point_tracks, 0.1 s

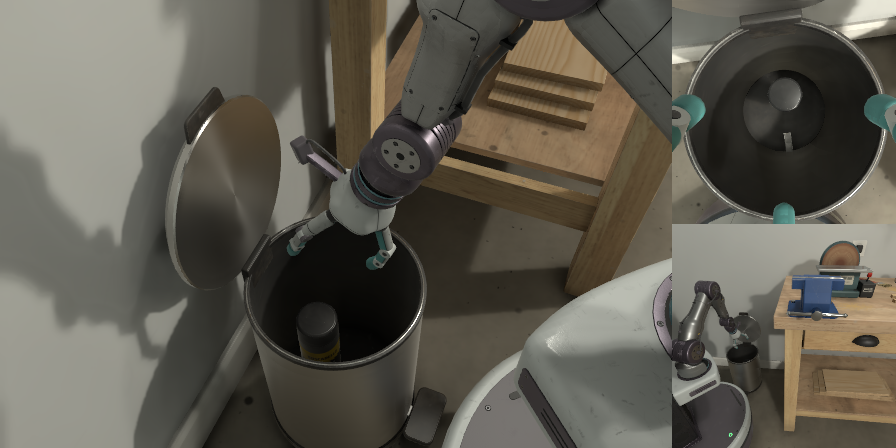R 0 11 791, -32 41 85, 84 -28 46, 99, tips 0 -56 123, 49 28 123, -48 28 123. Camera 1086, -4 -63 -78
0: (372.0, 187.2, 0.689)
1: (292.0, 247.3, 0.764)
2: (375.5, 218.6, 0.818)
3: (0.000, -0.056, 0.123)
4: (0.049, 0.028, 0.123)
5: (-0.048, 0.028, 0.123)

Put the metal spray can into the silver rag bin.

0: (375.6, 179.2, 0.676)
1: (293.0, 240.7, 0.751)
2: (378.0, 212.1, 0.806)
3: (0.000, -0.057, 0.123)
5: (-0.049, 0.028, 0.123)
